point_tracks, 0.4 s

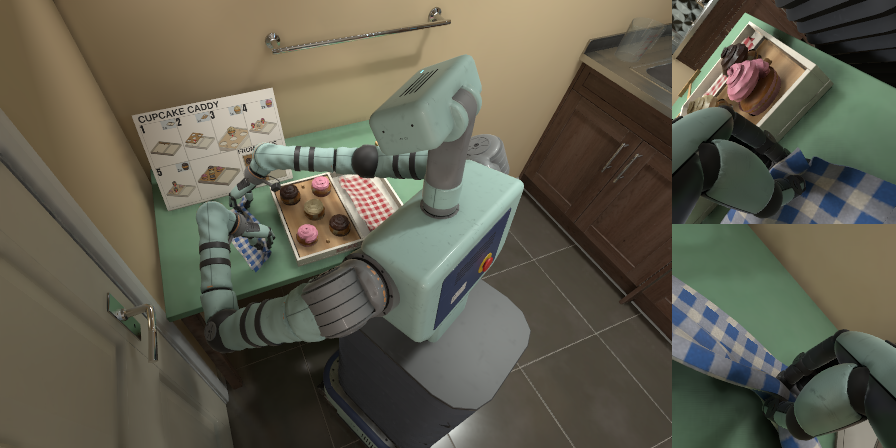R -289 -48 1160, -4 63 78, -93 25 -26, 0, tips 14 36 102, 17 49 105, 3 49 104. L -209 69 1072, 2 61 79, -93 30 -21, 0, tips 14 -36 102, 17 -48 105, 3 -47 104. Base. Camera 1717, 2 -62 -78
0: (236.8, 180.2, 1.067)
1: (246.1, 206.9, 1.163)
2: (239.8, 208.5, 1.158)
3: (0.014, 0.036, 0.102)
4: (0.017, 0.049, 0.105)
5: (0.003, 0.049, 0.104)
10: (255.1, 221.4, 0.976)
11: (259.7, 247.7, 1.070)
12: (266.3, 245.5, 1.074)
13: (0.014, -0.036, 0.102)
14: (0.017, -0.048, 0.105)
15: (0.003, -0.047, 0.104)
base: (0.000, 0.000, 0.000)

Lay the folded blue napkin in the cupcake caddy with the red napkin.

0: (230.4, 155.1, 0.992)
1: (240.8, 186.0, 1.088)
2: (234.0, 187.5, 1.083)
3: (0.015, 0.048, 0.098)
4: (0.017, 0.039, 0.100)
5: (0.003, 0.044, 0.102)
10: (250.4, 199.6, 0.909)
11: (255.7, 229.8, 1.002)
12: (262.8, 227.5, 1.006)
13: (0.014, -0.047, 0.098)
14: (0.017, -0.036, 0.100)
15: (0.004, -0.043, 0.103)
